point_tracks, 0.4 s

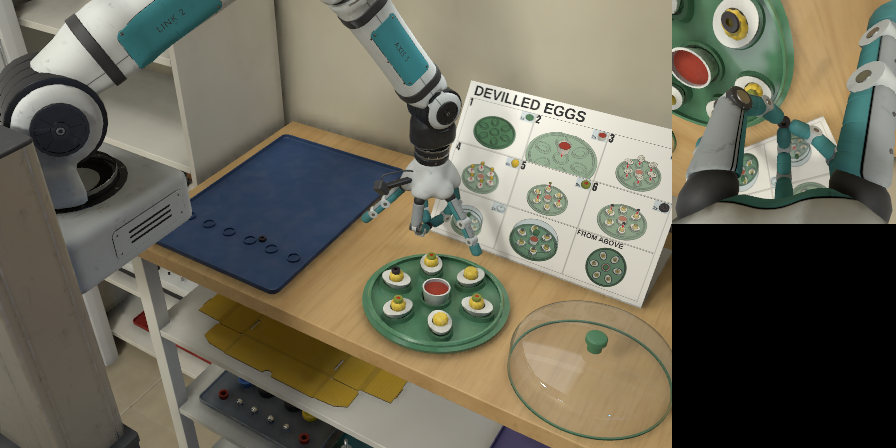R 169 7 1338, 3 81 59, 49 -53 70, 13, tips 0 -14 132, 109 -36 133, 8 12 132, -8 12 132, -105 -35 136. Base. Camera 867, -4 -81 -58
0: (429.8, 171.3, 1.268)
1: (423.5, 231.5, 1.327)
2: (430.5, 222.0, 1.350)
3: (0.000, -0.014, 0.132)
4: (0.109, -0.036, 0.133)
5: (0.008, 0.012, 0.132)
6: (-0.008, 0.012, 0.132)
7: (-0.105, -0.035, 0.136)
base: (0.000, 0.000, 0.000)

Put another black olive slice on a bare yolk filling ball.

0: (469.5, 197.9, 1.213)
1: (461.6, 259.4, 1.272)
2: (468.1, 249.5, 1.295)
5: (0.008, 0.011, 0.132)
